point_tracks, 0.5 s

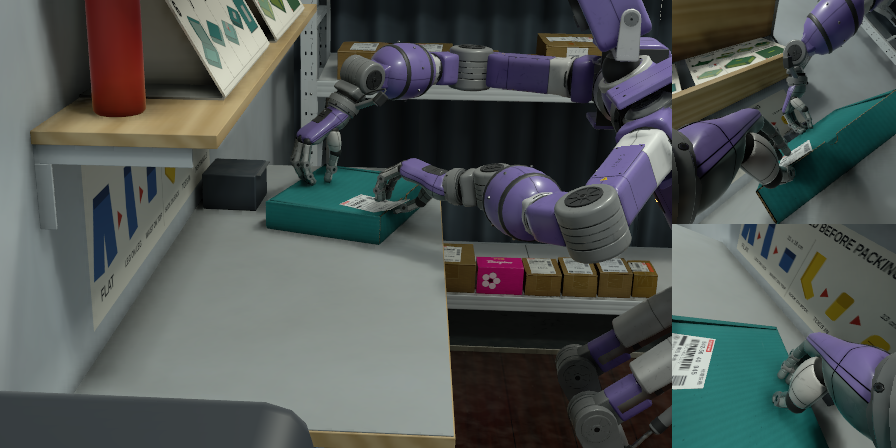R -33 -93 2053, 1 96 28, -90 13 -42, 20, tips 15 29 124, 21 64 125, 4 64 125, -13 65 121. L 106 -42 1916, -58 55 60, 59 79 -15, 17, tips 15 -31 124, 21 -62 125, 4 -64 125, -12 -65 122. Base. Camera 655, 1 -94 -33
0: (317.8, 116.6, 2.020)
1: (327.5, 175.1, 2.061)
2: (309.4, 177.2, 2.045)
3: (0.015, 0.029, 0.124)
4: (0.021, 0.064, 0.125)
5: (0.004, 0.064, 0.125)
6: (-0.013, 0.065, 0.121)
10: (433.2, 162.4, 1.844)
11: (397.9, 208.2, 1.913)
12: (386.0, 192.5, 1.919)
13: (0.015, -0.031, 0.124)
14: (0.021, -0.062, 0.125)
15: (0.004, -0.064, 0.125)
16: (-0.012, -0.065, 0.122)
base: (0.000, 0.000, 0.000)

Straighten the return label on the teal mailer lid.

0: (317.0, 119.9, 2.023)
1: (328.3, 178.0, 2.066)
2: (308.6, 180.6, 2.048)
5: (0.004, 0.072, 0.127)
6: (-0.013, 0.065, 0.122)
10: (433.5, 162.2, 1.844)
11: (396.8, 206.3, 1.914)
12: (386.6, 192.6, 1.918)
13: (0.016, -0.036, 0.123)
14: (0.021, -0.061, 0.125)
15: (0.004, -0.063, 0.125)
16: (-0.012, -0.060, 0.122)
